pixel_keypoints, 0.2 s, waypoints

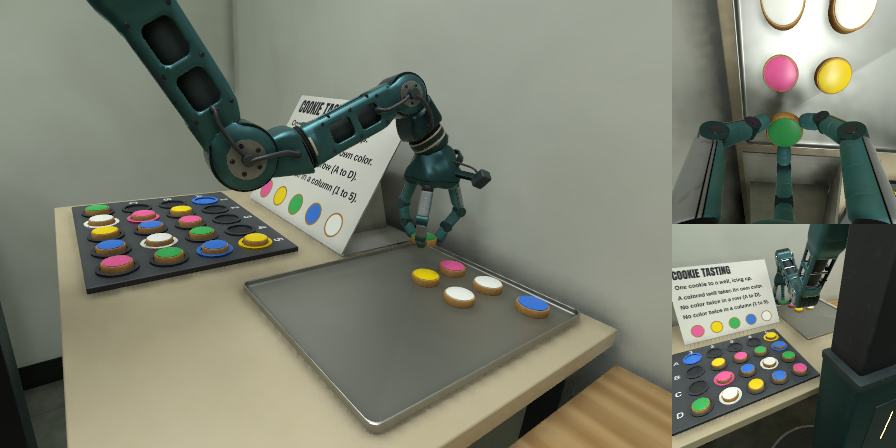R 158 18 707, -5 94 33, -99 0 -16, 40, tips 0 -28 152, 25 14 152, -24 14 152. Base. Camera 296, 5 -94 -33

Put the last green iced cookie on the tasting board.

R585413447589518446563517454t500507498i489494496m511494496 B500500500
